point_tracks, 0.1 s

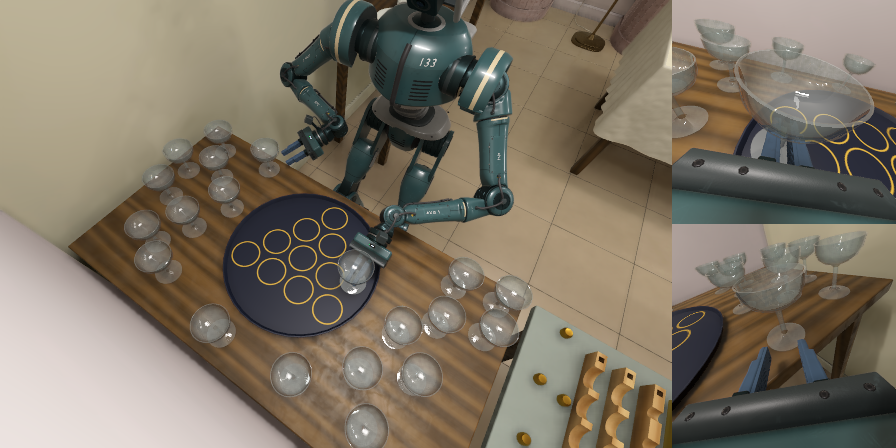R -173 -238 1185, -86 49 10, -40 -79 46, 38. L 45 153 914, -54 83 -9, -82 -50 28, 10. Base. Camera 937, 3 -51 -86
0: (315.4, 138.6, 1.173)
1: (289.2, 161.8, 1.171)
2: (283.8, 150.4, 1.198)
10: (374.5, 242.2, 0.924)
11: (346.7, 275.9, 0.918)
12: (355.7, 281.8, 0.910)
base: (0.000, 0.000, 0.000)

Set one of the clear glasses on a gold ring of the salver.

10: (357.4, 240.9, 0.925)
11: (328.4, 273.5, 0.920)
12: (336.0, 279.2, 0.912)
